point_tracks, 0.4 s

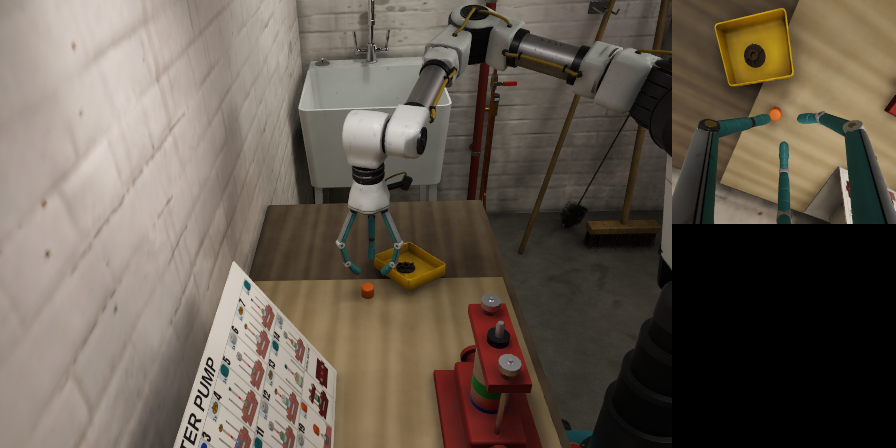R 72 84 1094, 6 83 55, -10 55 -83, 48, tips 0 -30 199, 26 15 200, -26 15 200. Camera 788, -5 -83 -56
0: (368.6, 214.5, 1.028)
1: (370.7, 253.8, 1.122)
2: (369.3, 274.2, 1.066)
3: (0.000, -0.030, 0.199)
4: (0.026, 0.015, 0.200)
5: (-0.026, 0.015, 0.200)

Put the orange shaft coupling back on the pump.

0: (365.3, 228.8, 1.066)
1: (365.9, 265.5, 1.160)
2: (367.0, 285.7, 1.104)
5: (-0.027, 0.015, 0.200)
